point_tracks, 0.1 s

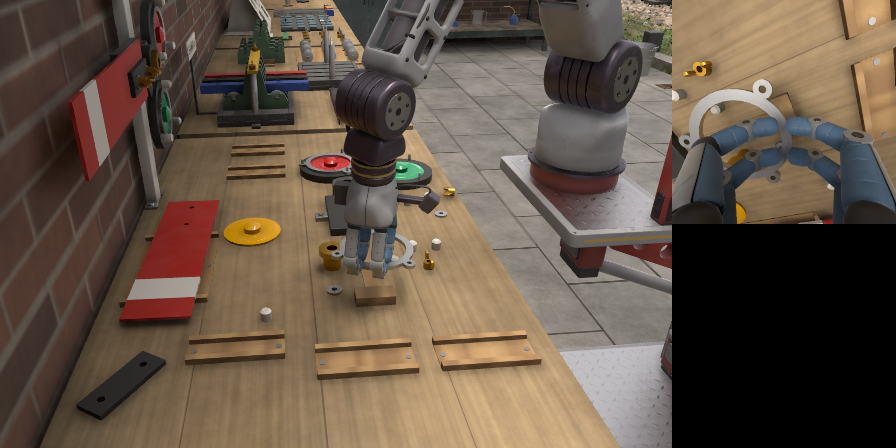R 51 64 872, 1 85 52, -26 51 -82, 6, tips 19 -12 131, 18 10 131, -18 10 131, -18 -11 131. Base. Camera 522, -1 -88 -47
0: (371.8, 194.8, 0.809)
1: (371.6, 261.4, 0.883)
2: (367.9, 271.4, 0.862)
3: (0.019, -0.012, 0.131)
4: (0.018, 0.010, 0.131)
5: (-0.018, 0.010, 0.131)
6: (-0.018, -0.011, 0.131)
base: (0.000, 0.000, 0.000)

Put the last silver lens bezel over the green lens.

0: (375.5, 177.4, 0.861)
1: (375.4, 243.1, 0.931)
2: (372.4, 249.9, 0.915)
3: (0.019, -0.007, 0.127)
4: (0.018, -0.001, 0.124)
5: (-0.018, 0.000, 0.124)
6: (-0.018, 0.000, 0.124)
